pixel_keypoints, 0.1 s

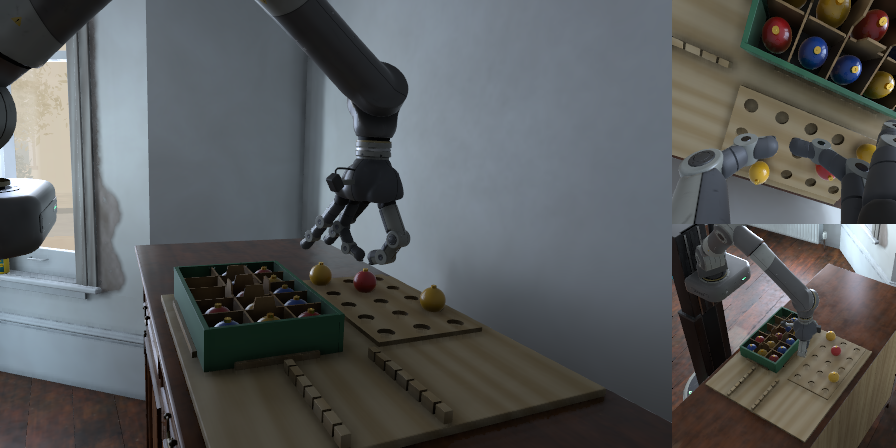R 52 63 850, -5 98 17, -70 -16 70, 13, tips 0 -19 157, 30 124 158, 0 17 160, -30 125 157. Base. Camera 1277, 5 -98 -17

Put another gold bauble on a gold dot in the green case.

R558449525560553527548548522t500500500i500501499m500500500r500500500 B500500500
